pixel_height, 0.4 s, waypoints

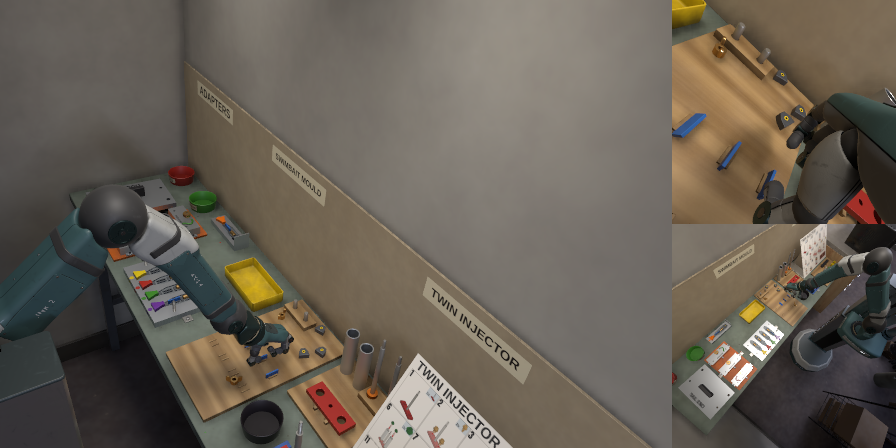R -43 1010 875, 0 100 0, 83 0 56, 26, tips 17 19 106, 16 75 108, 6 43 74. Base. Camera 1069, 7 57 82, 99 -12 0

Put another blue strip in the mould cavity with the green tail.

R269358059500500500501t500500500i500500500m500500500 B471500499
